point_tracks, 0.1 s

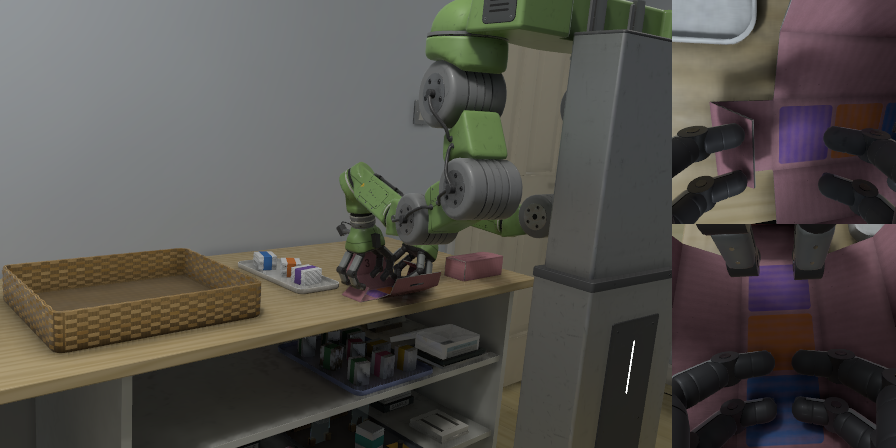R 161 153 1629, -51 84 -20, -62 -19 76, 10, tips 18 -13 131, 18 13 131, -18 13 130, -18 -13 130. L 78 143 1555, 10 95 31, 77 -27 59, 51, tips 18 33 132, 18 -34 133, -18 -34 133, -18 33 132. Base. Camera 1242, 6 -98 -18
0: (421.6, 243.7, 1.654)
1: (402.9, 285.5, 1.618)
2: (394.6, 282.4, 1.641)
3: (0.018, -0.013, 0.131)
4: (0.018, 0.013, 0.131)
5: (-0.018, 0.013, 0.130)
6: (-0.018, -0.013, 0.130)
10: (363.3, 235.7, 1.518)
11: (378.2, 277.9, 1.576)
12: (356.3, 287.5, 1.534)
13: (0.018, 0.033, 0.132)
14: (0.018, -0.034, 0.133)
15: (-0.018, -0.034, 0.133)
16: (-0.018, 0.033, 0.132)
base: (0.000, 0.000, 0.000)

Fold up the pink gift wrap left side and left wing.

0: (421.7, 251.4, 1.657)
1: (403.0, 293.0, 1.619)
2: (394.7, 289.9, 1.642)
3: (0.018, -0.013, 0.130)
4: (0.018, 0.013, 0.130)
5: (-0.018, 0.023, 0.136)
6: (-0.018, -0.016, 0.137)
10: (362.7, 232.3, 1.518)
11: (377.2, 275.1, 1.575)
12: (354.8, 284.2, 1.532)
14: (0.018, -0.036, 0.133)
15: (-0.018, -0.034, 0.132)
16: (-0.018, 0.033, 0.131)
